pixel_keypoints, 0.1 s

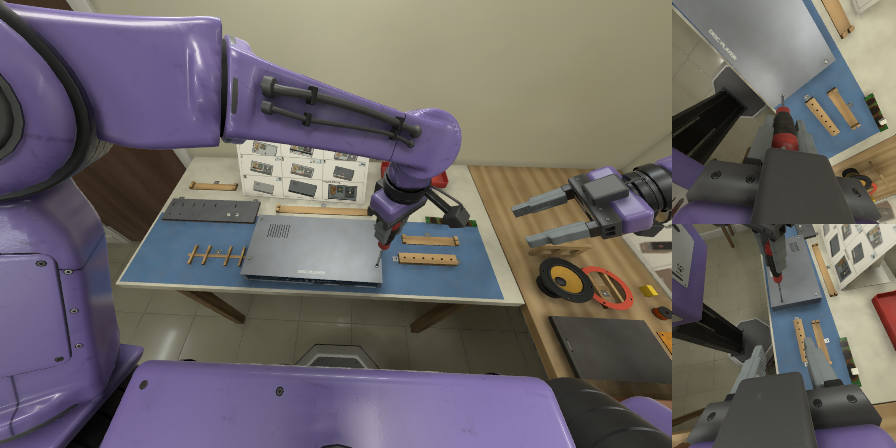R 344 1 401, -70 36 61, 7 -82 56, 55. L 107 15 457, 0 56 83, 81 -49 33, 30. Base. Head 2 55. Camera 590, 0 -57 -82

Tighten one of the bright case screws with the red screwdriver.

R790456500 L566451506562511483542509525 B500500500
